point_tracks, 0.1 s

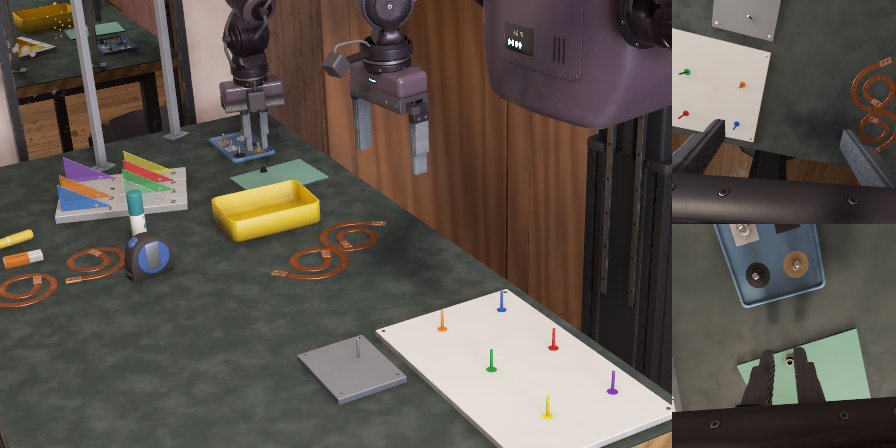R -150 -154 2108, 5 90 43, 96 -17 24, 18. L 74 -97 1507, 6 90 43, -57 -32 76, 110. Base. Camera 811, -6 -90 -43
0: (249.7, 80.5, 2.057)
1: (245.4, 143.0, 2.104)
2: (265.0, 139.9, 2.113)
10: (386.0, 65.3, 1.456)
11: (361.2, 138.4, 1.556)
12: (420.2, 164.6, 1.458)
base: (0.000, 0.000, 0.000)

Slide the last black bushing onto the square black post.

0: (255.4, 87.8, 2.042)
1: (251.1, 150.7, 2.088)
2: (270.7, 147.5, 2.098)
10: (386.0, 65.3, 1.456)
11: (361.1, 138.3, 1.557)
12: (420.0, 164.6, 1.458)
